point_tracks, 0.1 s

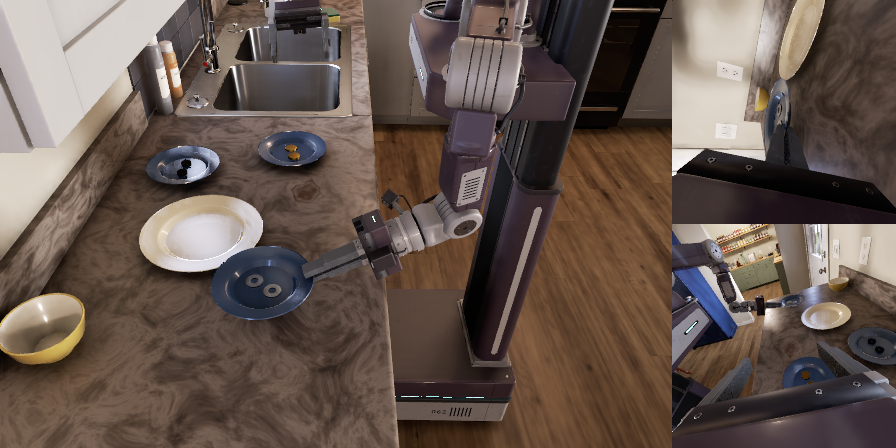R -83 -398 1196, 8 92 -40, -100 8 0, 110. L -41 81 861, -92 38 5, 32 70 64, 4. Camera 665, 0 -78 -62
0: (297.1, 13.7, 1.244)
1: (327.2, 50.0, 1.196)
2: (271.7, 54.8, 1.197)
10: (376.8, 244.2, 0.856)
11: (313.1, 275.8, 0.869)
12: (308.0, 266.7, 0.853)

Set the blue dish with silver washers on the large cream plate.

0: (297.0, 13.6, 1.244)
1: (327.2, 50.0, 1.196)
2: (271.7, 54.7, 1.196)
10: (355.2, 235.3, 0.872)
11: (291.6, 259.8, 0.895)
12: (287.3, 251.9, 0.882)
